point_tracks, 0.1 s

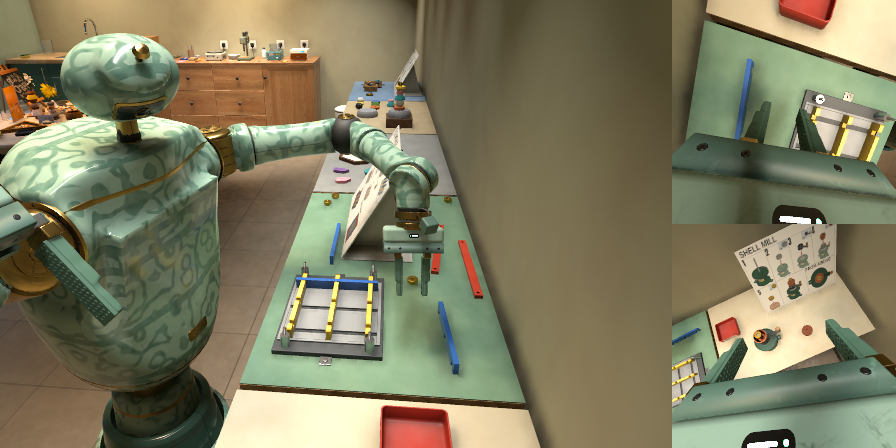R -197 88 300, 65 75 11, -33 41 -85, 110. L 147 126 889, 0 99 10, -100 0 5, 36. Base. Camera 652, -2 -89 -45
0: (-106.6, 220.1, 0.287)
1: (107.3, 302.6, 0.356)
2: (-75.5, 439.1, 0.245)
10: (412.1, 226.3, 0.877)
11: (396.5, 287.8, 0.891)
12: (425.8, 288.2, 0.888)
base: (0.000, 0.000, 0.000)

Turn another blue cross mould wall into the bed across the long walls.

0: (-106.8, 219.6, 0.287)
1: (107.0, 302.2, 0.356)
2: (-75.9, 438.3, 0.245)
10: (415.4, 228.7, 0.880)
11: (399.8, 290.0, 0.894)
12: (429.0, 290.4, 0.891)
